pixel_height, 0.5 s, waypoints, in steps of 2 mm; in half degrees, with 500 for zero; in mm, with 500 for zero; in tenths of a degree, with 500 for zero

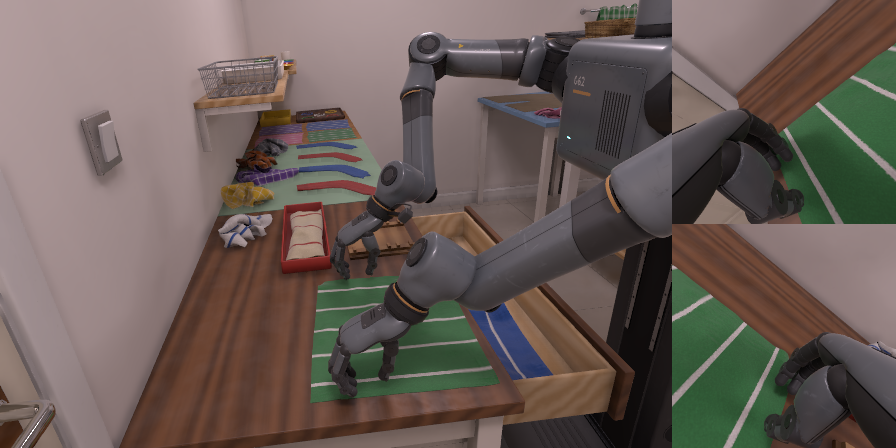R 9 491 841, 2 100 0, -100 2 -2, 34, tips 17 21 123, 26 71 125, 6 72 124, -15 71 121. L 10 492 525, 1 100 0, 100 -1 1, 33, tips 17 -22 123, 26 -72 124, 6 -72 125, -15 -72 121. Base. Camera 1325, -3 41 91, 100 8 0

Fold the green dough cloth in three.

R357275409500500500501t500499500i500500500m500501500r500499499 L365380409500500501501t500501500i500500500m500500499r500500500
